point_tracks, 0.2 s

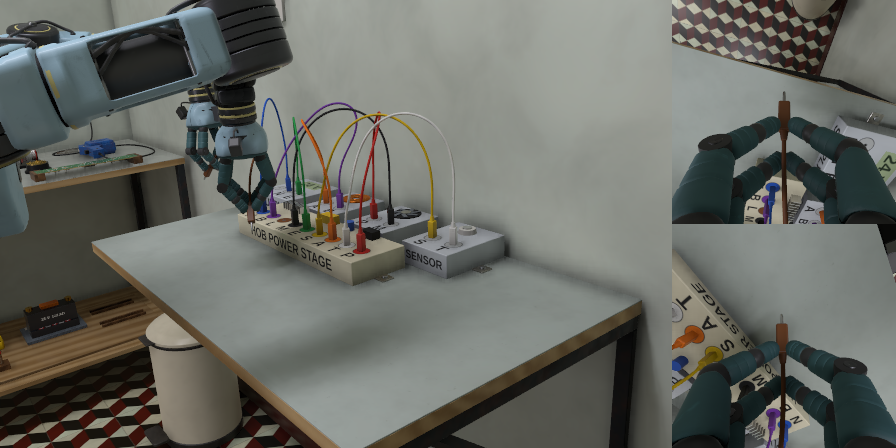R -144 -38 1073, 9 93 35, -100 10 -1, 4, tips 18 -11 130, 19 9 130, -19 5 128, -19 -5 128. L -263 -129 1380, 11 96 25, 64 -26 72, 5, tips 18 11 130, 19 -11 130, -19 -5 128, -19 6 128. Base. Camera 1199, -7 -95 -30
0: (239.1, 129.7, 1.031)
1: (256.2, 199.5, 1.073)
2: (241.7, 200.9, 1.073)
3: (0.018, -0.011, 0.130)
4: (0.019, 0.009, 0.130)
5: (-0.019, 0.005, 0.128)
6: (-0.019, -0.005, 0.128)
10: (203.8, 106.9, 1.349)
11: (217.4, 161.9, 1.389)
12: (208.2, 164.2, 1.371)
13: (0.018, 0.011, 0.130)
14: (0.019, -0.011, 0.130)
15: (-0.019, -0.005, 0.128)
16: (-0.019, 0.006, 0.128)
base: (0.000, 0.000, 0.000)

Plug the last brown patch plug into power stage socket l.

0: (232.8, 125.8, 1.044)
1: (250.3, 191.7, 1.100)
2: (239.0, 192.1, 1.103)
3: (0.018, 0.019, 0.110)
4: (0.019, -0.034, 0.092)
5: (-0.019, -0.031, 0.096)
6: (-0.019, 0.031, 0.096)
10: (207.1, 103.0, 1.380)
11: (224.5, 156.5, 1.409)
12: (218.1, 158.3, 1.394)
13: (0.018, -0.005, 0.122)
14: (0.020, 0.015, 0.115)
15: (-0.019, 0.014, 0.117)
16: (-0.019, -0.013, 0.117)
